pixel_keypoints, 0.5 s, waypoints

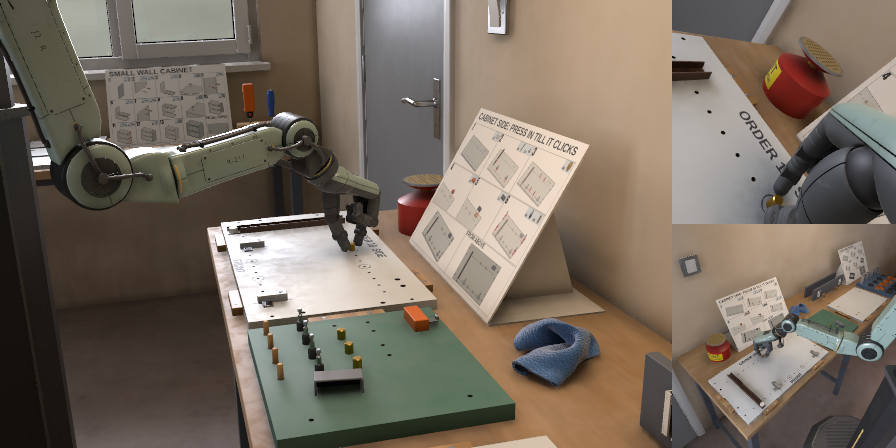R 30 30 1441, 9 94 32, 78 -27 57, 4, tips 19 40 148, 21 72 150, 8 54 75, -14 52 68. Base. Camera 457, -4 -96 -28

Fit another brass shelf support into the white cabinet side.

R508394469507490469520484472t501496500i499505500m499498512r500497511 B500500500
